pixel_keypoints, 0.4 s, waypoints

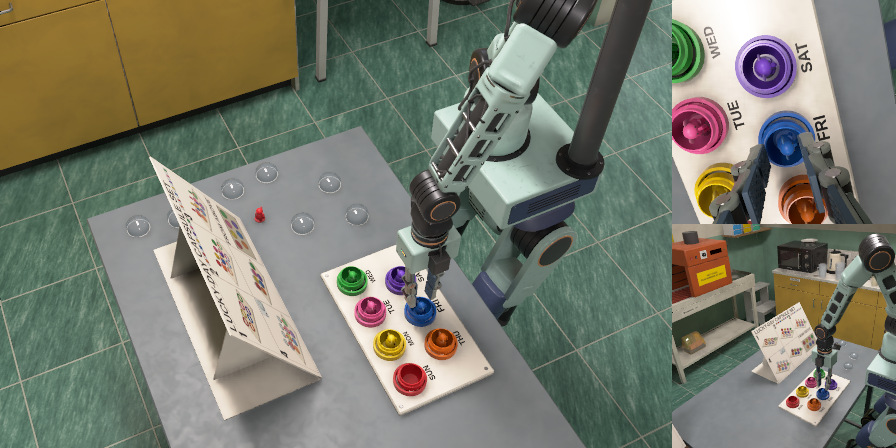R 160 129 1535, 0 62 78, 91 -33 26, 30. Base. Camera 2160, 0 -62 -78

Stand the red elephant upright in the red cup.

R553504510536568510565557508 B500500500
